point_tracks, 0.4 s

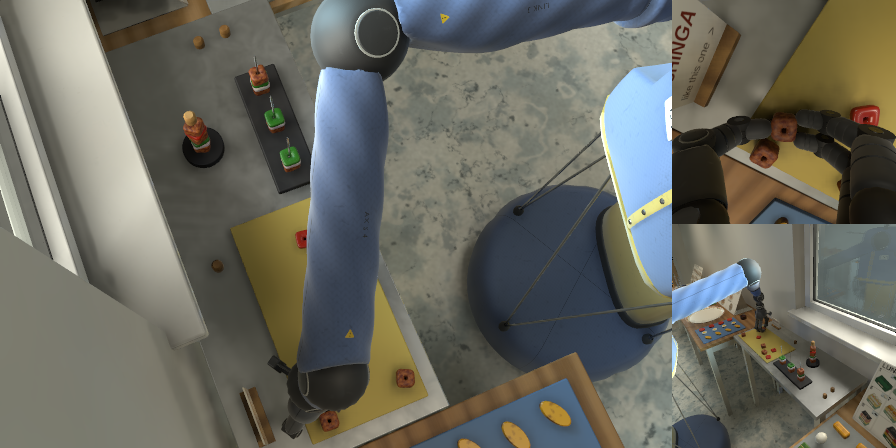R -32 298 1292, 0 28 96, 59 -78 23, 25, tips 0 -25 157, 15 23 160, -15 22 159. Base. Camera 1342, 0 -28 -96
0: (315.2, 389.6, 1.177)
1: (308.9, 404.8, 1.287)
2: (324.3, 383.3, 1.298)
3: (0.000, -0.025, 0.157)
4: (0.015, 0.023, 0.160)
5: (-0.015, 0.022, 0.159)
base: (0.000, 0.000, 0.000)

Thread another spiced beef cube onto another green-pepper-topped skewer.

0: (315.0, 388.7, 1.161)
1: (311.3, 400.4, 1.273)
2: (321.6, 386.1, 1.279)
3: (0.000, -0.022, 0.157)
4: (0.015, 0.019, 0.159)
5: (-0.015, 0.018, 0.159)
